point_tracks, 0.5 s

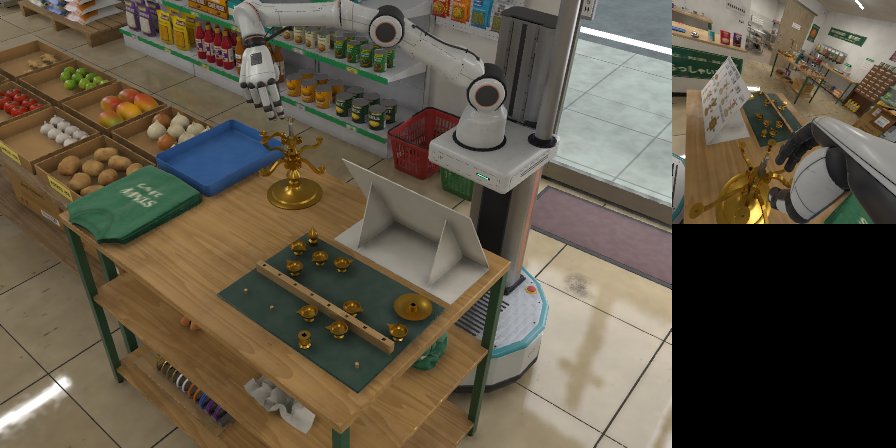R -178 -349 1988, 23 79 57, -1 59 -81, 38, tips 21 37 176, 34 96 178, 9 96 178, -14 57 94, -30 56 84. Base. Camera 2041, -1 -79 -61
0: (265.2, 72.7, 1.919)
1: (277.5, 104.5, 2.011)
2: (276.0, 113.0, 1.964)
3: (0.021, 0.037, 0.176)
4: (0.034, 0.096, 0.178)
5: (0.009, 0.096, 0.178)
6: (-0.014, 0.057, 0.094)
7: (-0.030, 0.056, 0.084)
base: (0.000, 0.000, 0.000)

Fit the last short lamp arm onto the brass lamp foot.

0: (285.0, 58.0, 1.995)
1: (296.2, 88.4, 2.098)
2: (285.0, 100.5, 2.029)
3: (0.021, 0.020, 0.176)
4: (0.034, 0.113, 0.178)
5: (0.009, 0.113, 0.178)
